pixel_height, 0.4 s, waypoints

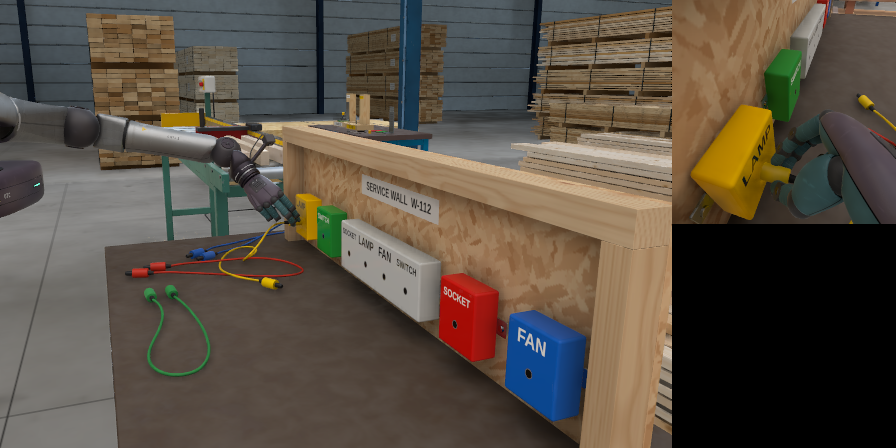R -107 328 1440, 56 80 21, 36 0 -93, 13, tips 11 30 124, 23 57 125, 7 60 126, -10 43 56, -22 42 51. Base. Camera 412, 0 23 97, 100 0 0

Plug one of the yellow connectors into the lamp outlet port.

R292217086500500500520t502488500i500514500m500512500r500498504l501498503 B500500500
